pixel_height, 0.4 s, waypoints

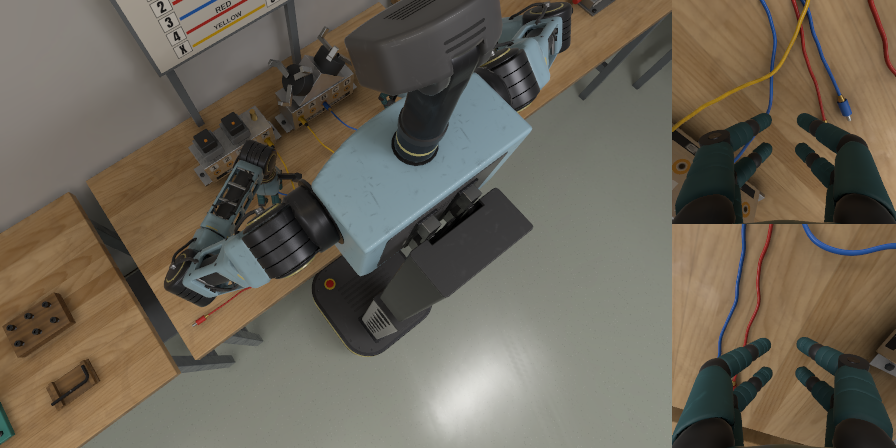R 178 1068 715, 0 100 0, -90 0 44, 26, tips 18 -21 131, 19 21 131, -19 21 131, -19 -21 131. L -184 1067 431, -1 100 1, -4 1 -100, 25, tips 19 21 131, 19 -21 131, -19 -21 131, -19 21 131. Base. Camera 1147, -1 95 30, 100 1 0

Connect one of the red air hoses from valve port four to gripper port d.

R433103043499553500499t500500500i500500500m500500500r500500500 L273218043499458500499t500500500i500500500m500500500r500500500 B500500500
